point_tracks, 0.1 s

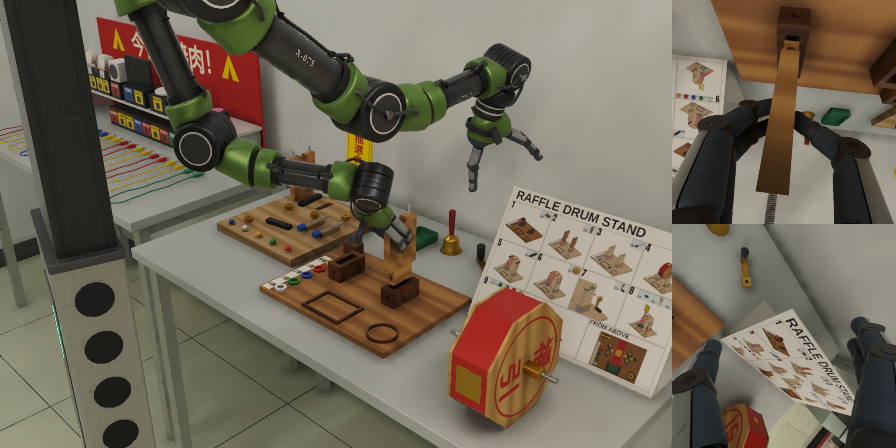R 354 -117 1593, 41 67 62, 88 -48 -6, 126, tips 0 -75 146, 12 74 147, -12 74 147. L 130 38 1639, 48 58 66, -66 -25 70, 11, tips 0 13 144, 12 -15 146, -12 -15 146. Base. Camera 905, -3 -90 -43
0: (486.7, 124.8, 1.519)
1: (472.0, 184.2, 1.598)
2: (533.7, 150.9, 1.589)
3: (0.000, -0.075, 0.146)
4: (0.012, 0.074, 0.147)
5: (-0.012, 0.074, 0.147)
10: (370.1, 208.2, 1.560)
11: (390.1, 238.8, 1.650)
12: (400.2, 242.6, 1.629)
13: (0.000, 0.013, 0.144)
14: (0.012, -0.015, 0.146)
15: (-0.012, -0.015, 0.146)
base: (0.000, 0.000, 0.000)

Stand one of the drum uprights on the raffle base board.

0: (486.6, 124.8, 1.519)
1: (472.0, 184.3, 1.597)
2: (533.7, 150.9, 1.589)
10: (369.5, 210.6, 1.563)
11: (391.4, 241.8, 1.649)
12: (398.1, 244.3, 1.635)
13: (0.000, -0.024, 0.119)
14: (0.012, 0.021, 0.124)
15: (-0.012, 0.021, 0.124)
